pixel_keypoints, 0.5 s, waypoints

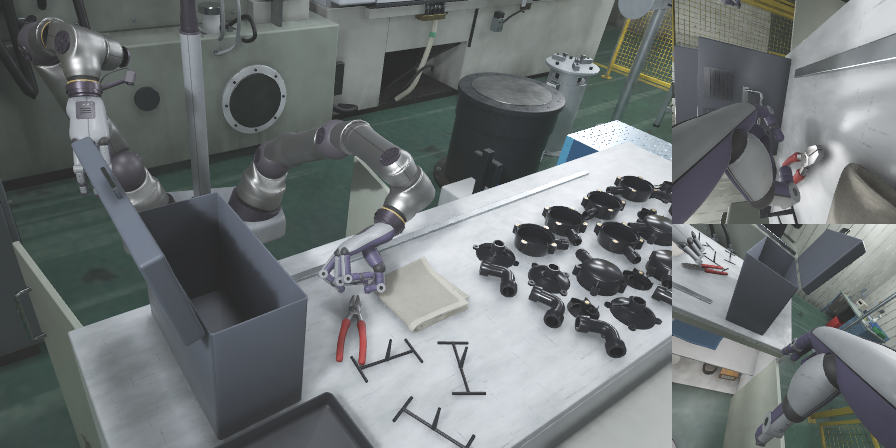R -470 -104 1095, -8 82 57, 29 57 -77, 106, tips 16 -12 136, 28 115 137, 5 116 138, -18 116 134. L 37 143 1056, -1 99 -11, 96 3 27, 16, tips 17 -25 115, 26 -78 114, 5 -37 98, -11 -31 88. Camera 764, 8 -82 -57

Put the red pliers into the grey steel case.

R259341500 L517548514527637516506638515t500501501i500499500m500500500r500500500
